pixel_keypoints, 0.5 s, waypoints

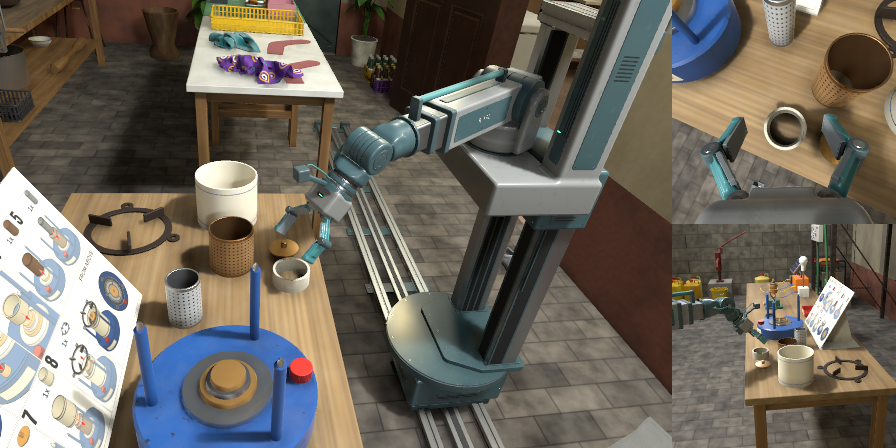R -83 41 922, -62 78 7, -56 -50 66, 92. Camera 637, 10 -83 -55

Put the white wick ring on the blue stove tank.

R492495534469590535441543532
